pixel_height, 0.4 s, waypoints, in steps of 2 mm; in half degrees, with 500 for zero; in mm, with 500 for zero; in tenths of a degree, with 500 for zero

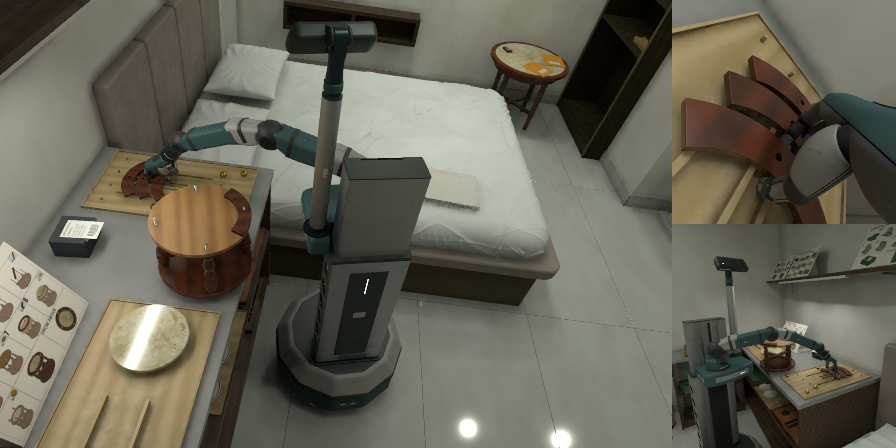R -547 1239 1395, 2 99 14, -100 0 9, 28, tips 15 17 124, 15 77 125, 6 43 75. Base. Camera 2048, 8 71 70, 99 -11 0

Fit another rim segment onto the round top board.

R158179405500500500477t502524495i502476495m500500497 B500500499
